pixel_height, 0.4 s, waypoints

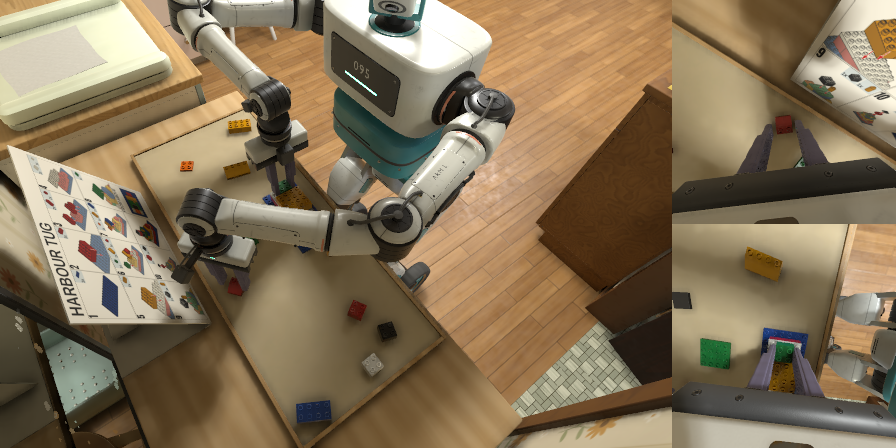R -111 749 587, 0 100 0, 82 0 57, 31. L -199 763 341, 0 100 0, -97 0 25, 42. Base. Camera 816, 2 84 54, 100 -2 0

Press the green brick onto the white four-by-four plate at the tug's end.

R283185066500500500469 L233280053 B500500500
